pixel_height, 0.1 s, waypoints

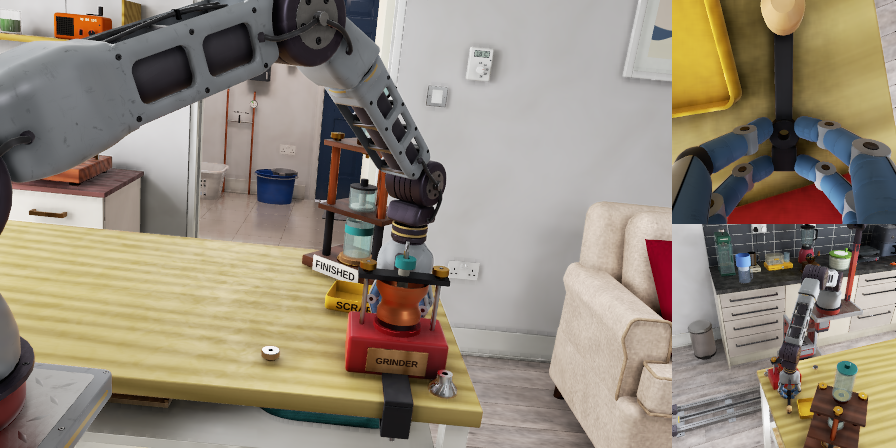R 150 432 979, 1 100 0, 94 0 -35, 16, tips 18 -16 146, 18 16 146, -18 16 146, -18 -16 146. Base. Camera 454, 3 26 96, 100 -10 0

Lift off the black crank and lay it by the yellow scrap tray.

R397320022500500500485t500515494i500478490m500478490r500521490 B500500500
